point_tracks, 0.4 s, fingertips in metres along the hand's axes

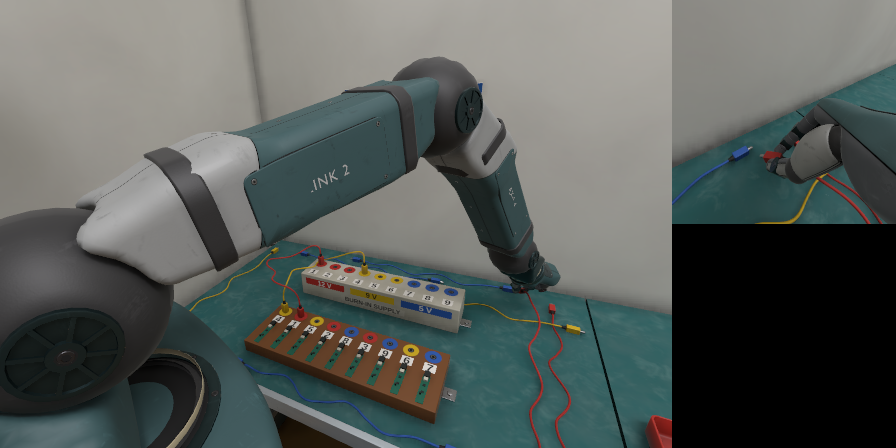R 427 148 756, 3 58 82, 100 -7 1, 1, tips 16 35 125, 16 57 126, 7 44 65. Base. Camera 508, -6 -92 -39
0: (547.5, 262.6, 0.658)
1: (517.0, 288.0, 0.756)
2: (526.1, 287.3, 0.756)
3 thumb: (0.016, 0.035, 0.125)
4 index: (0.016, 0.057, 0.126)
5 middle: (0.007, 0.044, 0.065)
base: (0.000, 0.000, 0.000)

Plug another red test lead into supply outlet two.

0: (548.4, 221.9, 0.616)
1: (517.7, 257.3, 0.710)
2: (526.6, 256.1, 0.711)
3 thumb: (0.018, 0.047, 0.121)
4 index: (0.018, 0.045, 0.122)
5 middle: (0.007, 0.045, 0.063)
